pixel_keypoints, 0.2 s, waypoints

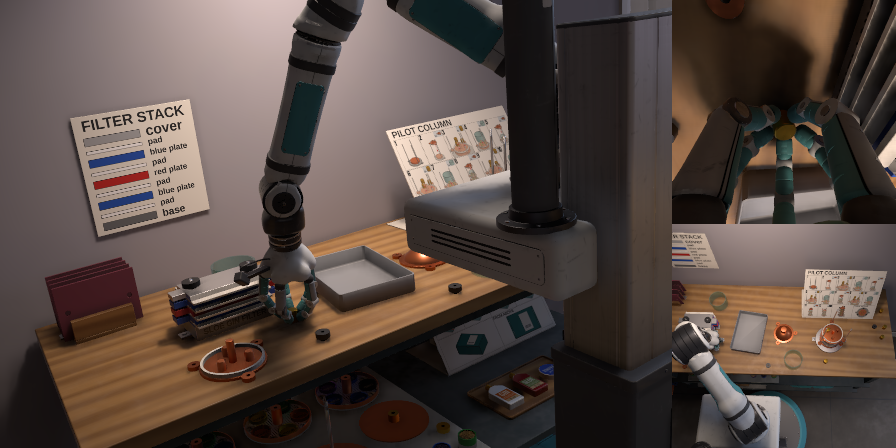R -85 167 1226, 5 87 48, 26 -48 84, 22, tips 0 -19 146, 19 -6 146, 11 16 147, -11 15 147, -18 -6 146. Base. Camera 515, -12 -95 -28

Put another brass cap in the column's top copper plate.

R450547500454631507457621492t500522486i471510479m482474477r519474478l530509479 B500499500
